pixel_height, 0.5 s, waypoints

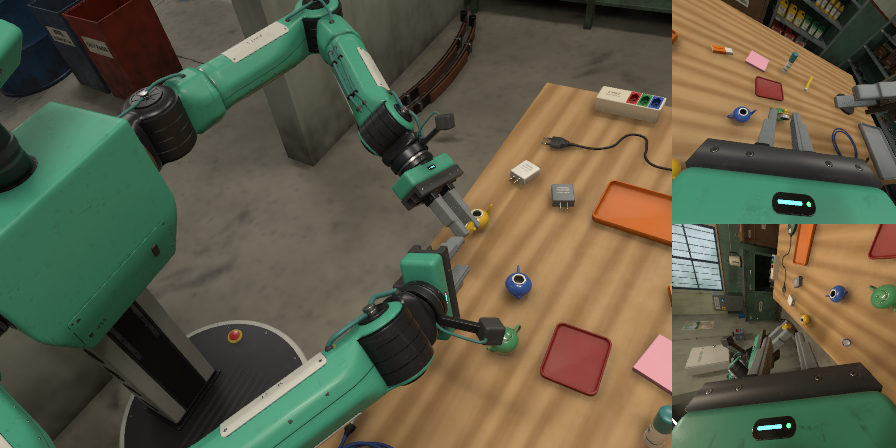R 49 606 454, 45 39 80, 6 89 -46, 34. L 75 656 550, 50 47 -73, -66 -34 -67, 21. Camera 829, -15 73 66, 98 20 0

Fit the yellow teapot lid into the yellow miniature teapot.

R476242195505511507500 L465226173500500500494
